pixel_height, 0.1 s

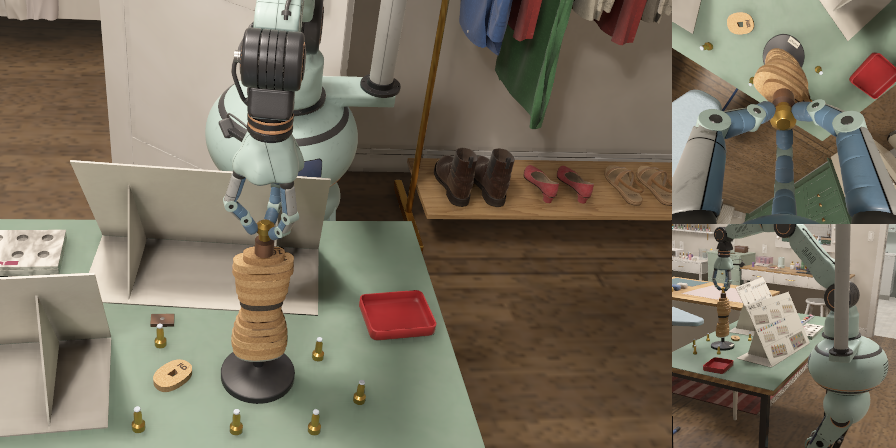R -36 685 936, 1 100 0, 97 0 25, 19, tips 0 -18 146, 15 9 146, -15 10 146. Base. Camera 991, 5 58 81, 100 -9 0

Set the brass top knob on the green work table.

R264222307499446500485t500519490i477483483m526485482
